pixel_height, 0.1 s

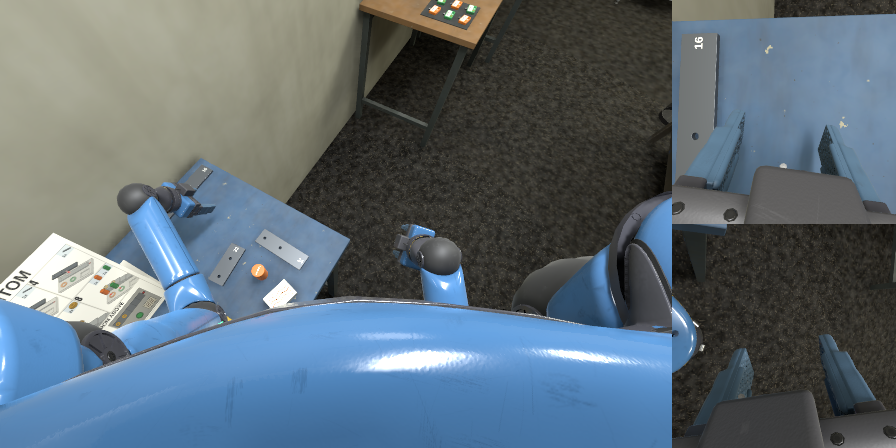R 179 697 262, -6 88 47, 31 -44 85, 61. L -409 743 412, 16 87 48, 77 20 -61, 68. Base. Head -7 66. Camera 821, 0 91 41, 100 0 0

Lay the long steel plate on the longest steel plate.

R402240123 L192192067499493491500 B500500500 E499500
